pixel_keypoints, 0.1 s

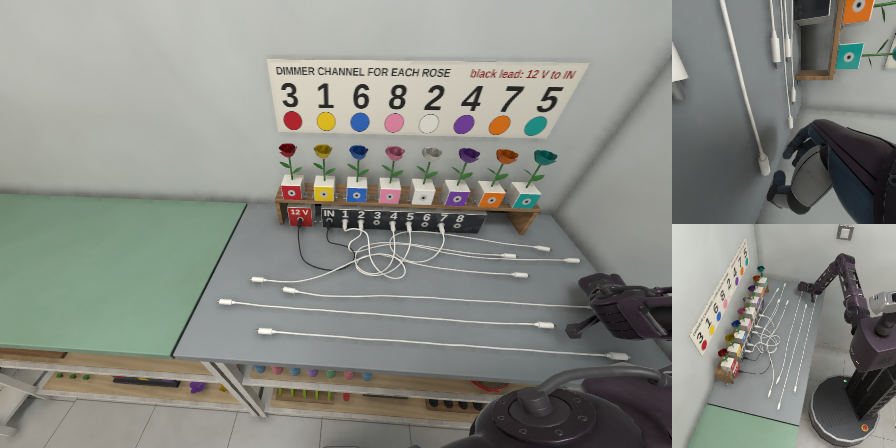R 581 172 565, 72 52 45, 7 -70 71, 9, tips 14 24 90, 14 55 92, 6 37 62, -8 33 56, -18 32 50. Base. Camera 543, 0 -73 -68

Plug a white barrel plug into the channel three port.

R744587529765631521755610528t500500500i500500500m500500499r500500500l500500500 B500500500
